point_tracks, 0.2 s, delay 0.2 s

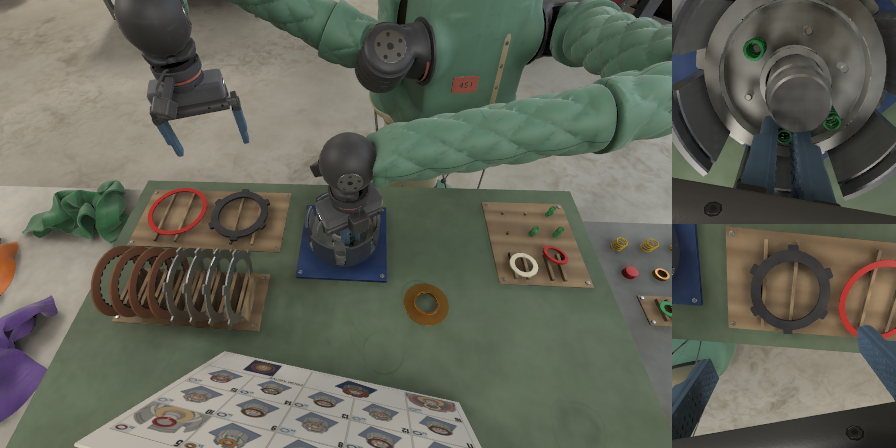R -228 -151 603, 5 57 82, -97 22 -9, 110. L 29 26 663, 5 57 82, 90 -38 21, 11. Camera 629, -5 -57 -82
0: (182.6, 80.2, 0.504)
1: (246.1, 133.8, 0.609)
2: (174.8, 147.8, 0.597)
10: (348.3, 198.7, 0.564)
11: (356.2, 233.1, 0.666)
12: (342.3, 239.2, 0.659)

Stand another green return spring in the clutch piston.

0: (182.4, 80.3, 0.504)
1: (246.0, 133.7, 0.609)
2: (174.7, 147.8, 0.597)
10: (348.4, 197.8, 0.562)
11: (358.9, 231.3, 0.665)
12: (339.7, 239.7, 0.656)
